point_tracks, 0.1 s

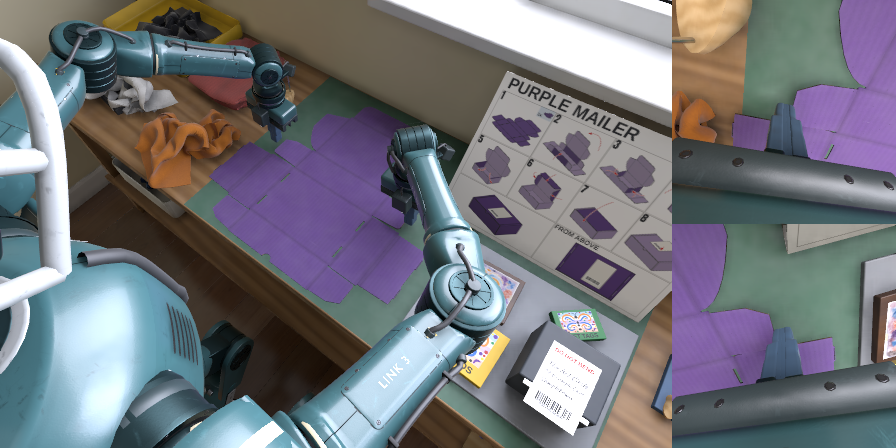R 154 -13 839, 12 55 82, 78 46 -43, 0. L -143 -212 974, -3 46 89, 77 58 -28, 0. Base. Camera 1480, -4 -52 -85
0: (411.3, 179.5, 0.740)
1: (405.3, 214.6, 0.843)
2: (413.6, 219.1, 0.835)
10: (269.2, 97.6, 0.867)
11: (278.1, 136.6, 0.971)
12: (272.0, 132.3, 0.977)
base: (0.000, 0.000, 0.000)

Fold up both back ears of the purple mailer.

0: (417.3, 189.0, 0.749)
1: (407.2, 220.7, 0.854)
2: (415.4, 225.5, 0.847)
10: (265.4, 100.5, 0.887)
11: (277.1, 140.1, 0.987)
12: (271.2, 136.3, 0.994)
